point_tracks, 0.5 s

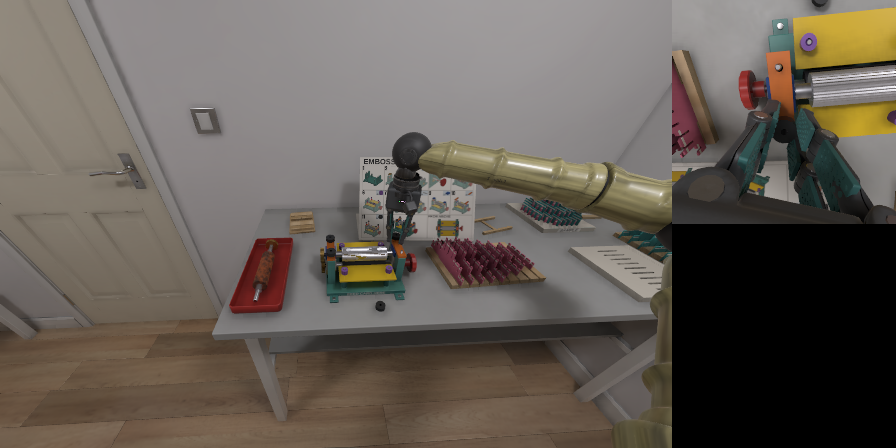R 174 27 643, 0 83 55, -95 -18 27, 20. Base. Camera 510, 0 -83 -55
0: (402.5, 194.8, 0.577)
1: (402.8, 233.9, 0.638)
2: (388.5, 231.2, 0.649)
base: (0.000, 0.000, 0.000)

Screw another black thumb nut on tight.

0: (402.3, 194.5, 0.577)
1: (397.0, 234.3, 0.635)
2: (393.8, 230.4, 0.651)
